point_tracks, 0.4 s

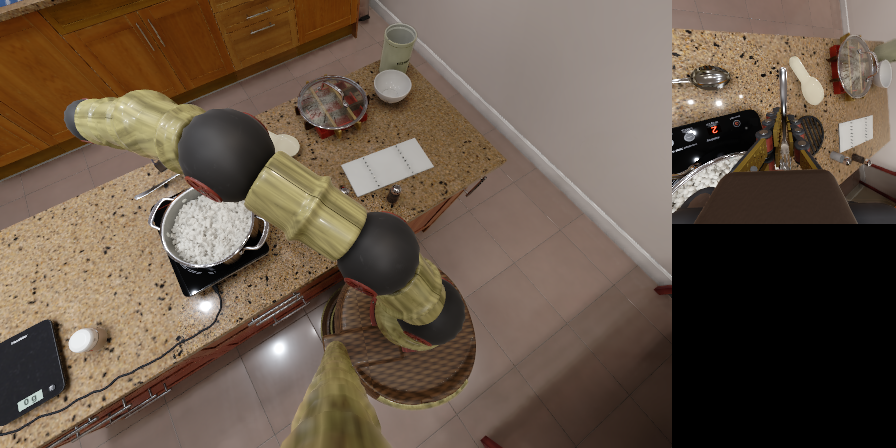R -382 -222 780, 34 -8 94, 82 -46 -34, 7. Base. Camera 852, 1 -36 -93
0: (167.3, 138.8, 0.667)
1: (202.4, 150.2, 0.784)
2: (208.4, 145.1, 0.775)
base: (0.000, 0.000, 0.000)

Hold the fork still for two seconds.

0: (185.7, 106.7, 0.699)
1: (210.8, 130.5, 0.817)
2: (216.0, 126.7, 0.816)
